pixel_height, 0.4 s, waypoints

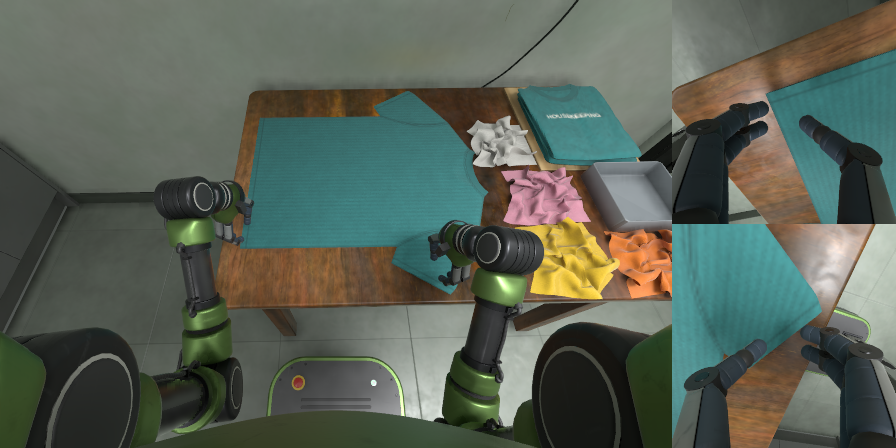R 243 666 270, 0 100 0, 39 0 -92, 35, tips 0 -27 145, 12 25 147, -12 25 147. L -235 667 369, 0 100 0, 40 0 92, 32, tips 0 25 145, 12 -24 146, -12 -24 146. Base. Head 0 60. Camera 738, 0 87 50, 100 0 0

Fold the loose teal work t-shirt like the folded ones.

R444273028501500500498t500501500i500499500m500499500 L250232028500496500499t500500501i500500500m500500500 B500500500 E501500
